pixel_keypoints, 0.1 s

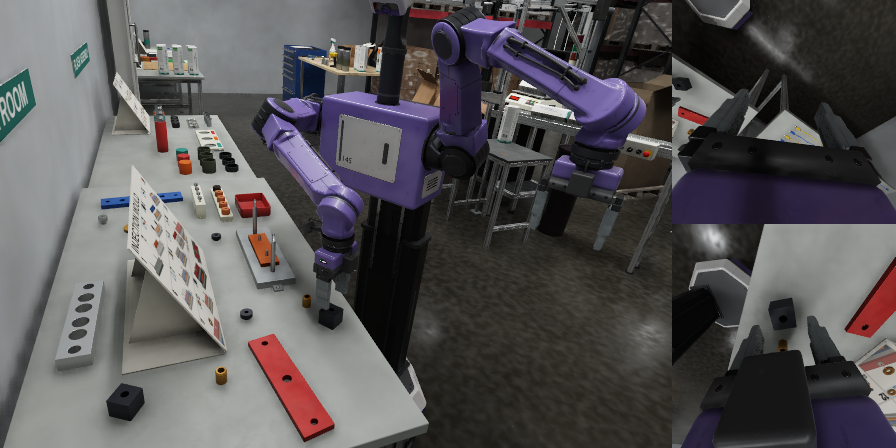R -8 155 954, -8 89 44, -54 33 -77, 64. L 402 12 757, -8 90 44, 79 33 -53, 94. Base. Camera 635, 8 -90 -44

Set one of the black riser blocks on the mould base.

R499537504505595504484621504 L751411500 B500500500
